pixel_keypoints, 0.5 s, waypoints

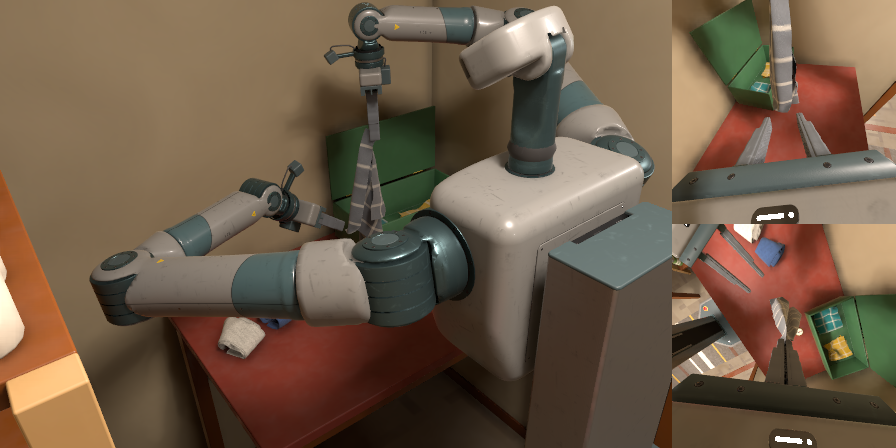R 91 -212 1396, 10 85 52, 3 -52 85, 2. L -15 -3 1401, 53 19 82, 79 23 -56, 47. Base. Camera 980, -7 -86 -50

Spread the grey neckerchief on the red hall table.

R537292492537371492542363494 L456479523500500514480490518 B500500500
